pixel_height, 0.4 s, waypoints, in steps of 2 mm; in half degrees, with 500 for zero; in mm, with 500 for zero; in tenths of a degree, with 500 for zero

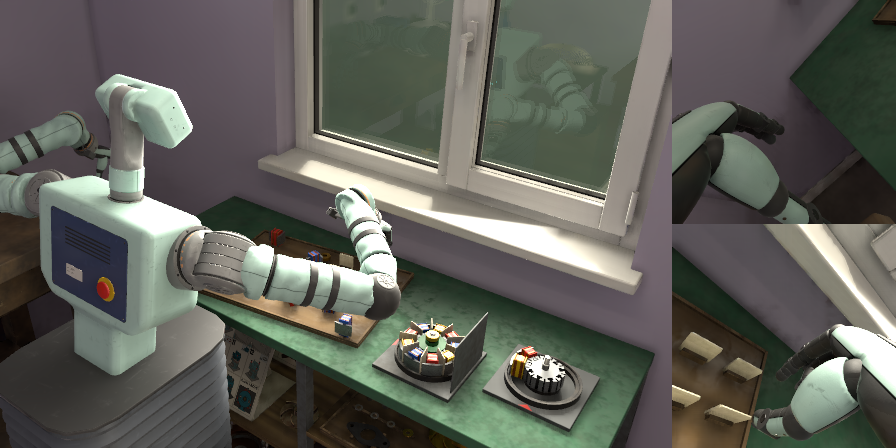R 117 892 1449, 2 100 -2, 72 0 69, 20, tips 13 17 105, 13 62 106, 5 37 62. L -601 813 1688, 0 100 0, -58 0 -81, 81, tips 13 10 103, 18 -89 104, 3 -90 105. Base. Camera 1782, 1 49 87, 100 -1 0

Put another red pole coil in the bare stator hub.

R333232445501486502501t500500500m500500500 L111179485500500500500
